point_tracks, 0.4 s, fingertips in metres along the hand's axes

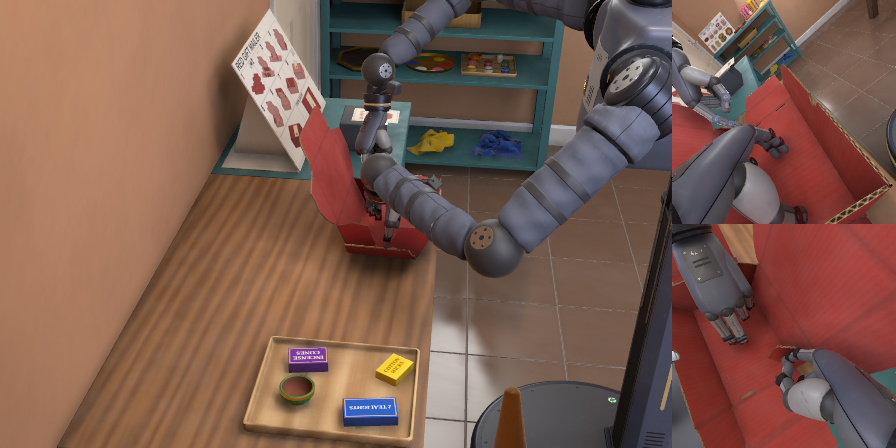R 123 -118 1943, 56 76 33, -78 62 -10, 0, tips 33 78 95, 30 109 122, 5 40 64, -10 38 59, -22 38 55. L 113 18 1821, 0 85 52, -16 51 -84, 70, tips 15 -5 124, 24 -89 125, 6 -90 125, -10 -40 66, -21 -39 60. Base. Camera 1763, 0 -86 -51
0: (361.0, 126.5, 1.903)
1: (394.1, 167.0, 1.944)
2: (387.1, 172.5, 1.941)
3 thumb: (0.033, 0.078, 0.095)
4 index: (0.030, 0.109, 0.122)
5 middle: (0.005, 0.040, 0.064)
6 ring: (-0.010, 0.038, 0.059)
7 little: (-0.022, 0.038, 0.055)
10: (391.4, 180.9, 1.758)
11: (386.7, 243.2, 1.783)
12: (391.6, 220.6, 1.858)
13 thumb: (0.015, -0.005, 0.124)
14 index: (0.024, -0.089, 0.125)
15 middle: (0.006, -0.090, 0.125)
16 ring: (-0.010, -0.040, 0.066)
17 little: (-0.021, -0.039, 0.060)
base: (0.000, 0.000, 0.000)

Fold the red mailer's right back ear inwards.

0: (348.9, 136.9, 1.892)
1: (384.7, 175.8, 1.931)
2: (377.8, 181.6, 1.930)
3 thumb: (0.033, 0.079, 0.094)
4 index: (0.030, 0.111, 0.121)
6 ring: (-0.010, 0.037, 0.059)
10: (391.1, 186.4, 1.764)
11: (387.3, 246.5, 1.795)
12: (391.5, 227.6, 1.858)
13 thumb: (0.012, -0.010, 0.124)
15 middle: (0.007, -0.094, 0.127)
16 ring: (-0.011, -0.040, 0.066)
17 little: (-0.020, -0.039, 0.060)
